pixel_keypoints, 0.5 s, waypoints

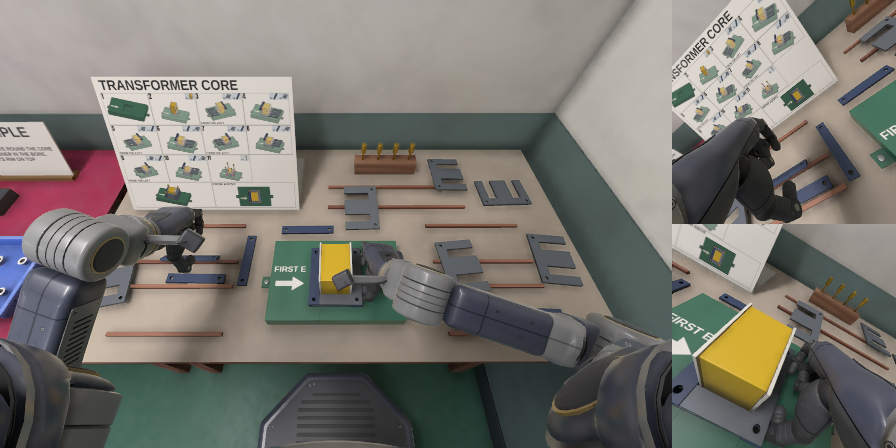R 58 115 610, -21 56 80, -1 -82 57, 28, tips 16 17 106, 16 77 108, 6 44 74, -10 40 66, -21 39 60. L -270 47 552, 0 57 82, 1 82 -57, 28, tips 16 -17 106, 16 -77 107, 7 -44 74, -10 -40 66, -22 -39 60. Base. Head 0 55. Camera 593, 0 -57 -82

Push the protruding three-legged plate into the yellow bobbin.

R556521479538588472534545492t499486518i501511519m500500500r500500499l500501500 L331478502358553497365517504t500500500i500500500m500500500r500500500l500500500 B500500500 E500499
